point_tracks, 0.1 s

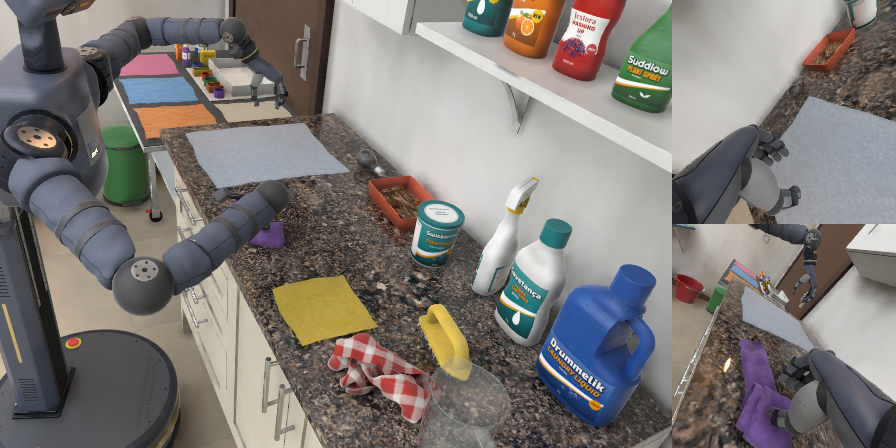R -162 -12 1297, -11 62 78, 3 -78 63, 37, tips 15 21 125, 21 73 125, 4 73 125, -13 73 122, -28 75 109. L -204 -358 1623, -12 82 56, -99 -7 -12, 45, tips 15 -17 124, 21 -76 125, 4 -77 125, -13 -77 122, -28 -78 109. Base. Camera 1509, 12 -82 -56
0: (267.4, 183.5, 1.204)
1: (265.3, 227.1, 1.279)
2: (267.8, 208.6, 1.315)
3: (0.015, 0.021, 0.125)
4: (0.021, 0.073, 0.125)
5: (0.004, 0.073, 0.125)
6: (-0.013, 0.073, 0.122)
7: (-0.028, 0.075, 0.109)
10: (268.5, 62.5, 1.555)
11: (255.3, 101.2, 1.619)
12: (277.2, 103.3, 1.626)
13: (0.015, -0.017, 0.124)
14: (0.021, -0.076, 0.125)
15: (0.004, -0.077, 0.125)
16: (-0.013, -0.077, 0.122)
17: (-0.028, -0.078, 0.109)
base: (0.000, 0.000, 0.000)

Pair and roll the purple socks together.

0: (267.0, 184.5, 1.194)
1: (265.2, 227.5, 1.272)
2: (268.2, 208.6, 1.307)
3: (0.015, 0.022, 0.125)
6: (-0.012, 0.073, 0.121)
7: (-0.028, 0.074, 0.109)
14: (0.021, -0.077, 0.125)
16: (-0.013, -0.077, 0.121)
